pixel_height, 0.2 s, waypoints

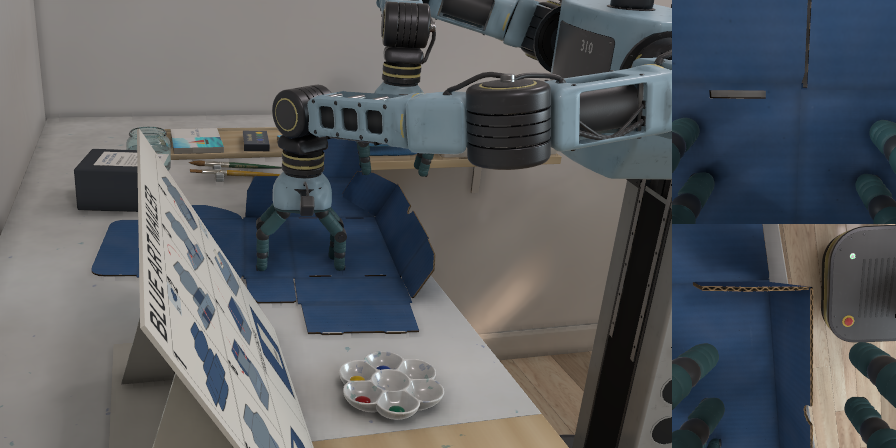R 111 370 1167, -1 100 0, 100 1 8, 74, tips 19 -45 131, 19 45 131, -19 46 131, -19 -46 131. L -30 471 1012, 0 100 1, -99 0 -11, 98, tips 18 57 131, 19 -57 131, -19 -52 131, -19 54 131. Base. Camera 486, 2 38 92, 100 -5 0

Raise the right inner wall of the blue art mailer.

R391189076499497499499t500500500i500501500m500500500r500500500 L300265000499500501459t500483502i500523502m500521501r500477501 B501499500
